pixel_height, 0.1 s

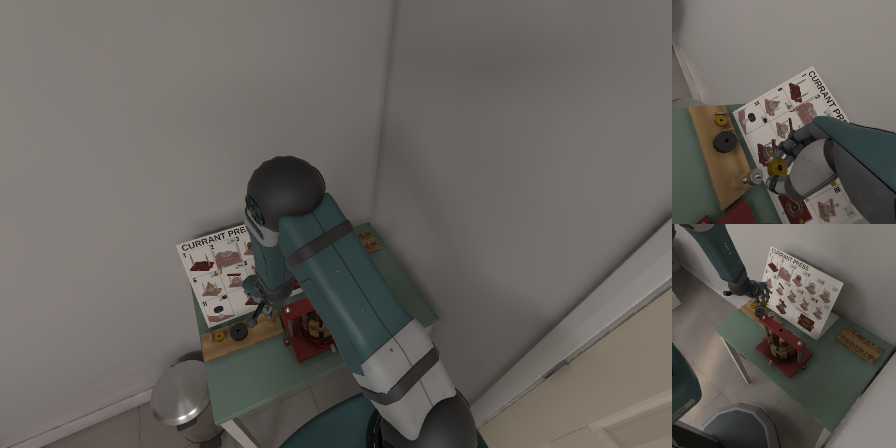R -212 820 479, 7 99 8, -74 0 68, 21, tips 15 28 124, 25 64 126, 6 63 125. Base. Camera 1014, 0 72 69, 100 0 0

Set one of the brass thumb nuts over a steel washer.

R274299224500506500485t502514496i498491498m500493497 B500500500
